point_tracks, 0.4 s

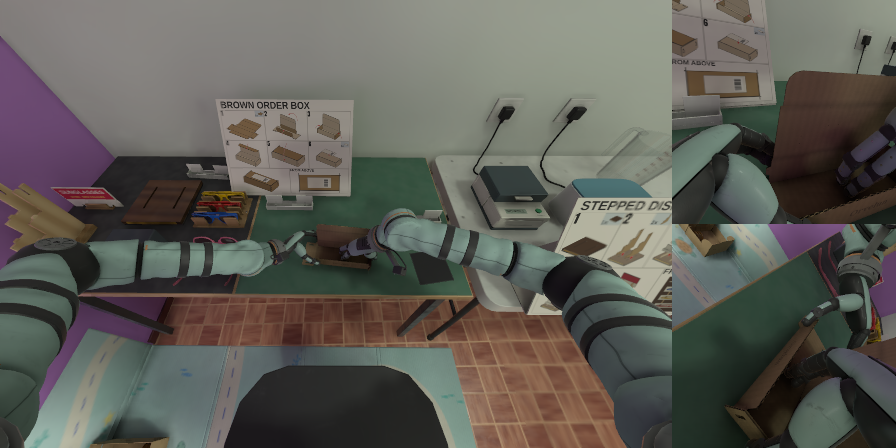R 70 94 663, 15 41 90, -98 -2 18, 71, tips 15 6 104, 18 90 104, 3 89 106. L -48 76 667, 78 44 44, -13 80 -59, 60, tips 12 -2 104, 18 -74 106, 4 -77 105. Base. Head 0 45. Camera 1340, 0 -59 -81
0: (356.7, 241.7, 0.555)
1: (375.6, 256.8, 0.655)
2: (343.7, 255.3, 0.671)
3: (0.015, 0.006, 0.104)
4: (0.018, 0.090, 0.104)
5: (0.003, 0.089, 0.106)
10: (281.4, 231.5, 0.614)
11: (315.9, 261.9, 0.643)
12: (320.6, 237.6, 0.690)
13: (0.012, -0.002, 0.104)
14: (0.018, -0.074, 0.106)
15: (0.004, -0.077, 0.105)
base: (0.000, 0.000, 0.000)
head: (0.001, 0.786)

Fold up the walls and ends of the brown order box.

0: (356.3, 242.9, 0.564)
1: (373.1, 257.7, 0.663)
2: (348.0, 256.7, 0.678)
3: (0.016, 0.013, 0.104)
5: (0.004, 0.087, 0.105)
10: (281.5, 231.4, 0.615)
11: (316.0, 261.4, 0.645)
12: (320.6, 237.8, 0.690)
13: (0.013, -0.004, 0.104)
14: (0.018, -0.072, 0.106)
